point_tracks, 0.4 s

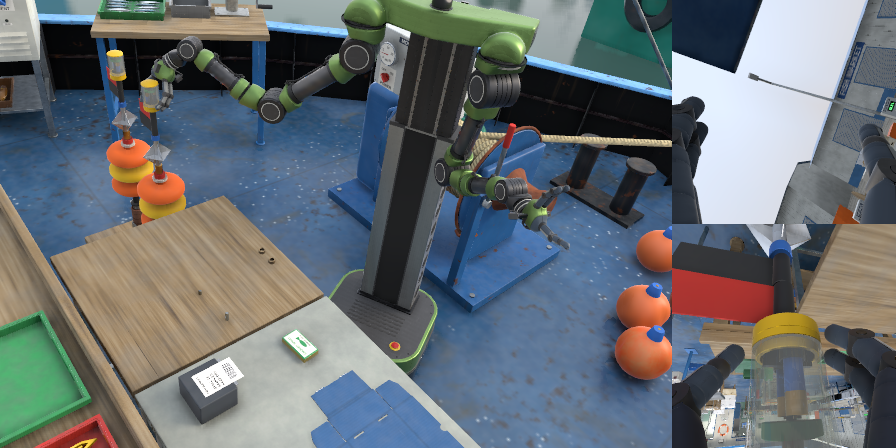R -650 -430 2044, -40 91 11, 83 41 -38, 68, tips 0 -43 145, 12 42 147, -12 42 147. L 596 -18 1521, 30 5 -95, 10 99 9, 126, tips 0 75 145, 12 -74 147, -12 -74 147. Base. Camera 2178, 10 -77 -63
0: (163.3, 69.3, 2.030)
1: (142.0, 97.1, 2.061)
2: (159.7, 105.5, 2.027)
3: (0.000, -0.043, 0.145)
4: (0.012, 0.042, 0.147)
5: (-0.012, 0.042, 0.147)
10: (533.2, 214.4, 1.635)
11: (563.7, 243.6, 1.528)
12: (560.1, 188.4, 1.515)
13: (0.000, 0.075, 0.145)
14: (0.012, -0.074, 0.147)
15: (-0.012, -0.074, 0.147)
base: (0.000, 0.000, 0.000)

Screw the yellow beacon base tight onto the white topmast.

0: (158.5, 69.6, 2.048)
1: (142.3, 100.8, 2.052)
2: (159.8, 104.6, 2.046)
3: (0.000, -0.031, 0.146)
4: (0.012, 0.030, 0.147)
5: (-0.012, 0.030, 0.147)
